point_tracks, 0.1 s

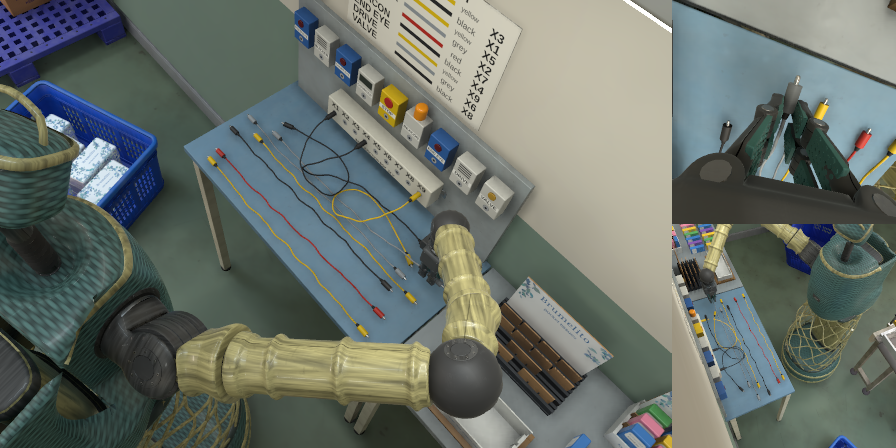R 244 126 1493, -5 50 87, -73 57 -37, 13. Base. Camera 2272, 6 -49 -87
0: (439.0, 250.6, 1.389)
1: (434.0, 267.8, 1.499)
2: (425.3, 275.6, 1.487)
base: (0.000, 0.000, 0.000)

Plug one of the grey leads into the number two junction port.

0: (438.2, 232.4, 1.355)
1: (430.9, 252.5, 1.463)
2: (426.9, 258.2, 1.455)
